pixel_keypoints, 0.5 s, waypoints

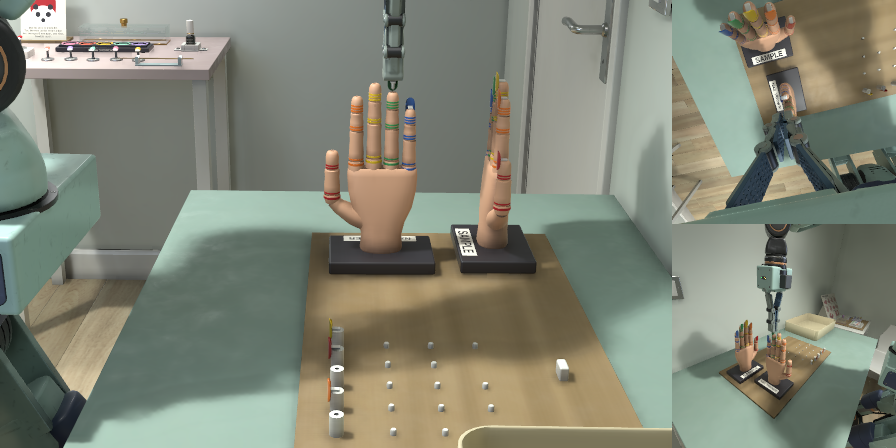R 73 -203 1299, 0 94 35, 1 35 -94, 2. Base. Camera 546, 0 -94 -35

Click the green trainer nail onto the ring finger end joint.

R558136502555268501556273504 B500500500
